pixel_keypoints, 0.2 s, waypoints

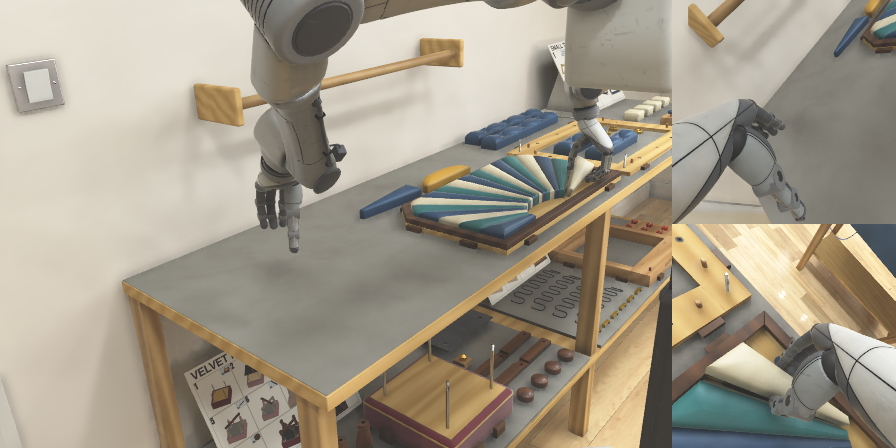R 656 -143 1674, -28 78 56, 80 52 -31, 38, tips 14 22 134, 25 77 135, 7 75 135, -11 77 132. L -86 15 1121, 7 92 38, 35 33 -87, 104, tips 9 10 133, 25 -112 135, 6 -113 135, -11 -113 131. Base. Camera 1403, -7 -92 -38

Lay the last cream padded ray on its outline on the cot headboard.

R768360499732406502755427499t499495501i500505500m500511500r500506500 L444416499461530499442494499 B500500500
